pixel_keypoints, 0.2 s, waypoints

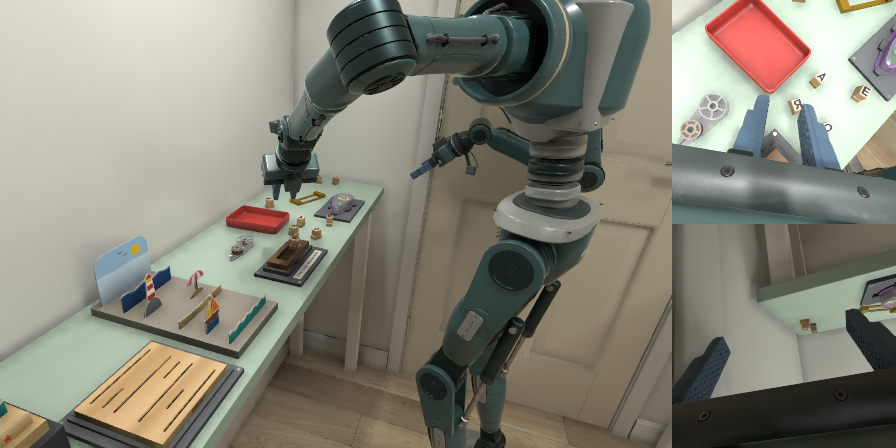R 265 -171 1239, -67 43 60, -47 38 -80, 110. L -117 -70 900, -23 46 86, 95 -8 30, 29. Base. Camera 438, 5 -91 -41

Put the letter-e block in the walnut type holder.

R616386500 L461401523458447519439450513
